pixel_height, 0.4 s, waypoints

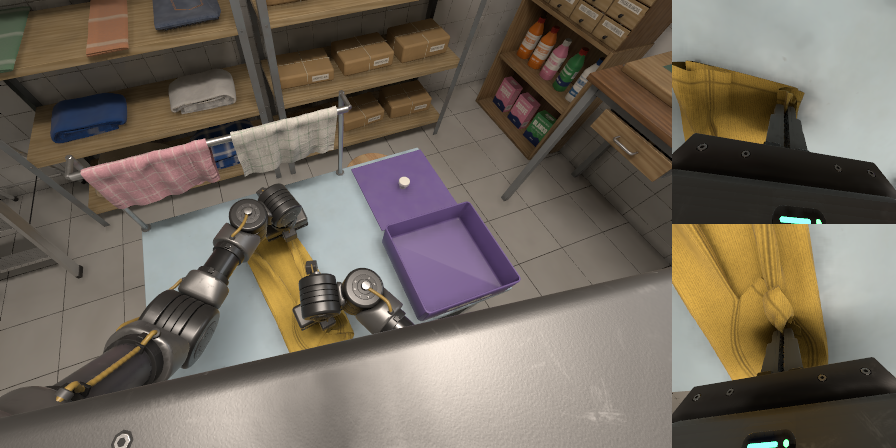R -37 764 183, -3 100 8, 89 -1 46, 4. L -137 766 407, -6 98 17, 89 -2 45, 4. Base. Head -12 60. Camera 788, 0 87 50, 100 0 0

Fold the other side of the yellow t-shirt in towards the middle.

R313314023499507500498 L286232021500506500501 B500500500 E499500
